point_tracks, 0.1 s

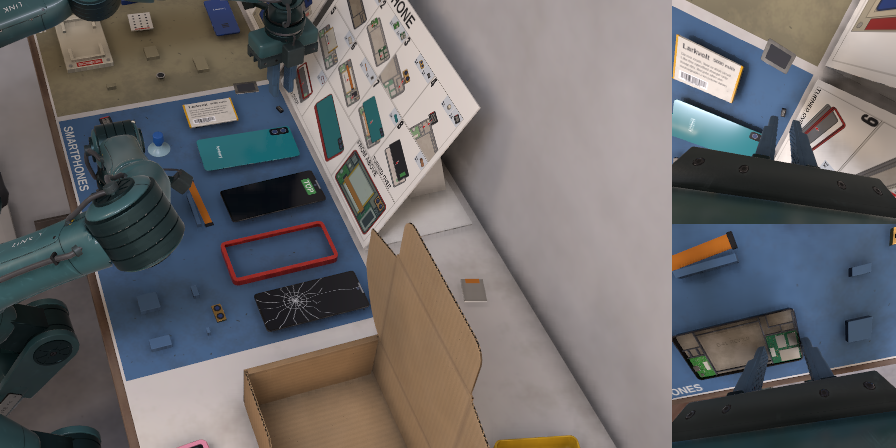R -311 32 1455, -7 67 74, 35 71 -61, 47. L -96 -241 1673, -8 66 74, 85 -34 39, 18. Base. Camera 1151, 8 -66 -75
0: (122.4, 189.2, 1.366)
1: (125.4, 228.4, 1.475)
2: (135.1, 260.4, 1.434)
10: (282.7, 29.4, 1.583)
11: (289.7, 82.2, 1.680)
12: (270.7, 88.4, 1.665)
base: (0.000, 0.000, 0.000)

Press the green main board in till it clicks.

0: (122.3, 188.7, 1.365)
1: (125.4, 228.0, 1.475)
2: (135.0, 260.0, 1.433)
10: (282.8, 29.4, 1.583)
11: (289.7, 82.2, 1.680)
12: (270.7, 88.3, 1.665)
